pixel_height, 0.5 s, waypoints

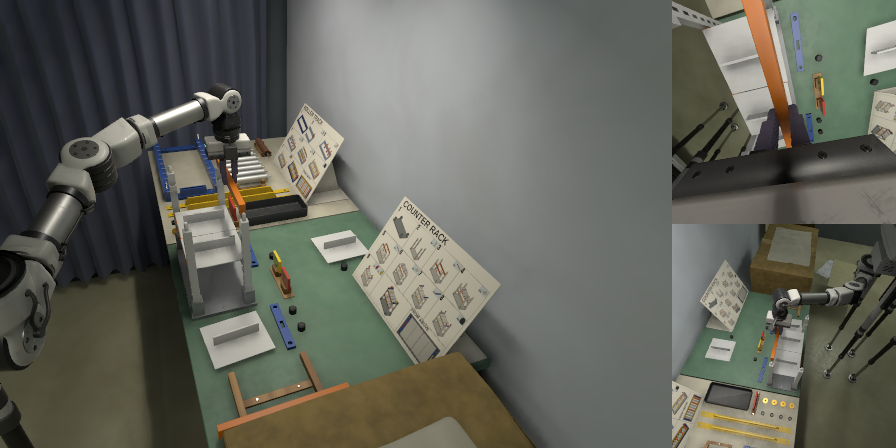R -257 587 1098, -2 100 0, 92 1 40, 15. Base. Camera 908, 3 55 84, 100 -6 0

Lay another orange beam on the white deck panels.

R229182307500500500485 B500500500
